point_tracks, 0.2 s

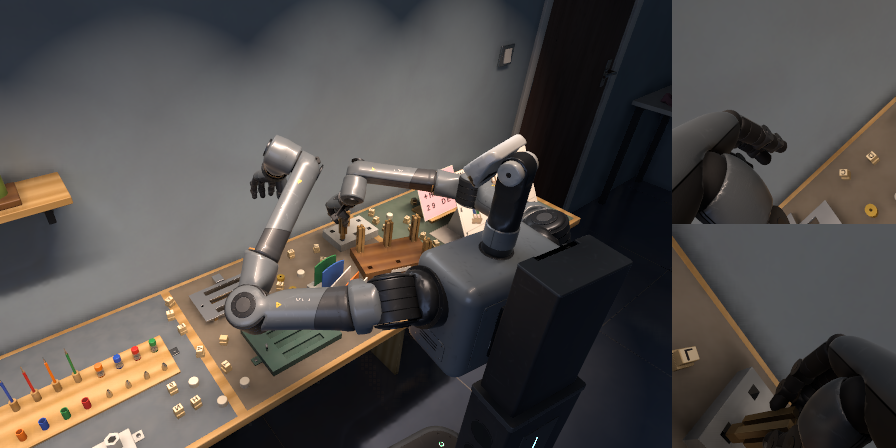R 19 -9 1597, 24 65 72, -64 -45 62, 16, tips 16 30 123, 25 63 124, 6 62 124, -13 40 61. L -164 -57 1264, -2 82 57, 48 51 -71, 96, tips 17 13 122, 29 -106 123, 6 -107 125, -18 -107 121. Base. Camera 1012, 2 -82 -57
0: (331.9, 195.8, 1.511)
1: (344.0, 222.8, 1.586)
2: (337.2, 218.1, 1.608)
3: (0.016, 0.030, 0.123)
4: (0.025, 0.063, 0.124)
5: (0.006, 0.062, 0.124)
6: (-0.013, 0.040, 0.061)
10: (271.3, 161.6, 1.196)
11: (282.5, 212.3, 1.223)
12: (265.6, 191.7, 1.306)
13: (0.017, 0.013, 0.122)
14: (0.029, -0.106, 0.123)
15: (0.006, -0.107, 0.125)
16: (-0.018, -0.107, 0.121)
base: (0.000, 0.000, 0.000)

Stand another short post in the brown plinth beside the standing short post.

0: (334.6, 187.4, 1.488)
1: (345.3, 214.4, 1.567)
2: (341.3, 211.6, 1.581)
3: (0.020, 0.059, 0.111)
4: (0.024, 0.047, 0.118)
5: (0.006, 0.047, 0.117)
6: (-0.013, 0.040, 0.059)
